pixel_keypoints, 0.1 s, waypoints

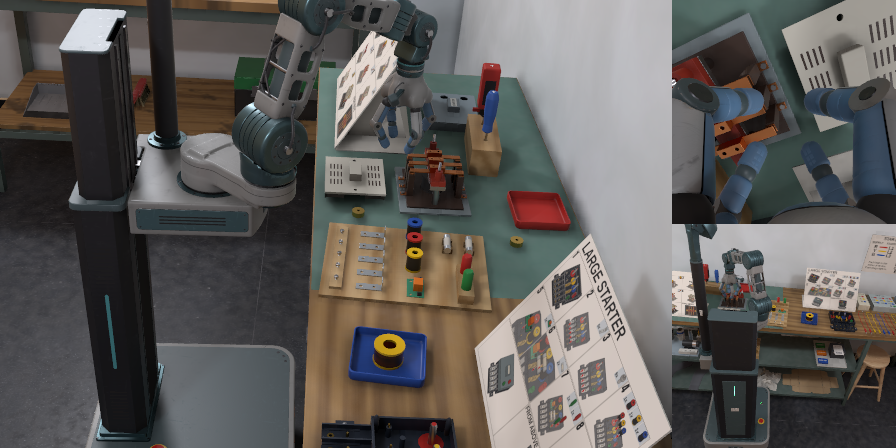R 145 -190 1891, -7 83 55, -38 -53 75, 55, tips 0 -37 157, 37 0 157, 0 37 158, -37 0 157. Base. Camera 1017, 6 -83 -55

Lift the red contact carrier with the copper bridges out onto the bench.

R608292493604377494596356494t500501500i499500500m500500500r501500500 B500500500
